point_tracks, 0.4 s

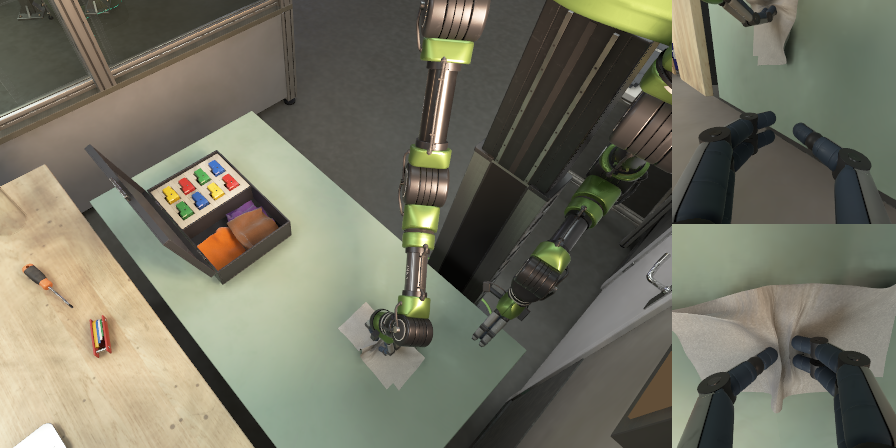R 124 330 1248, -2 56 83, 67 62 -40, 15, tips 0 -15 144, 12 17 145, -12 16 145. L 378 292 1149, -52 78 36, 53 -4 85, 18, tips 0 18 145, 12 -17 146, -12 -17 146. Base. Camera 2084, 3 -55 -83
0: (384.1, 324.6, 1.149)
1: (374.8, 335.9, 1.255)
2: (383.6, 344.9, 1.241)
3: (0.000, -0.015, 0.144)
4: (0.012, 0.017, 0.145)
5: (-0.012, 0.016, 0.145)
10: (511.8, 302.6, 1.106)
11: (483.1, 333.9, 1.165)
12: (479.4, 337.7, 1.133)
13: (0.000, 0.018, 0.145)
14: (0.012, -0.017, 0.146)
15: (-0.012, -0.017, 0.146)
base: (0.000, 0.000, 0.000)

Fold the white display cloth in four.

0: (384.1, 324.6, 1.149)
1: (376.6, 337.7, 1.253)
2: (381.7, 342.9, 1.245)
3: (0.000, -0.006, 0.141)
4: (0.012, 0.008, 0.144)
5: (-0.012, 0.008, 0.144)
10: (511.8, 302.5, 1.106)
11: (483.1, 333.8, 1.166)
12: (479.4, 337.6, 1.133)
14: (0.012, -0.017, 0.147)
15: (-0.012, -0.017, 0.147)
